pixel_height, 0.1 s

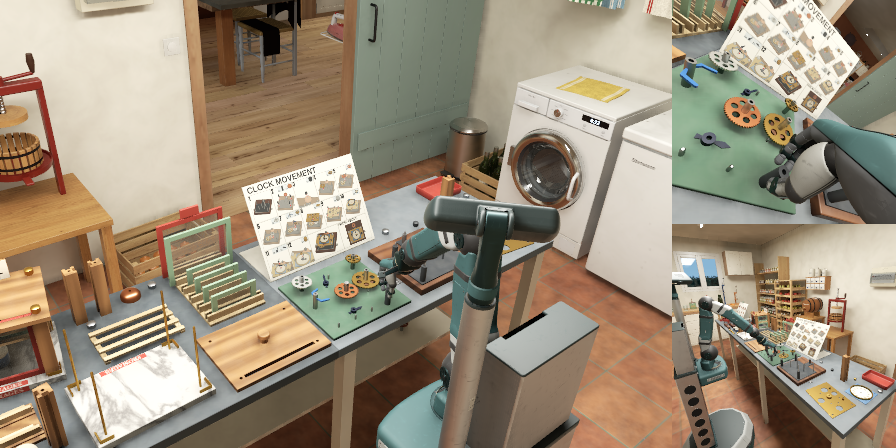R 186 1126 1450, 0 100 0, -30 0 95, 18, tips 15 30 125, 21 64 125, 4 63 125. Base. Camera 1186, 2 53 85, 100 -3 0

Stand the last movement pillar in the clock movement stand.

R387289059500500500492t500505500i500496500m500495500 B500500500
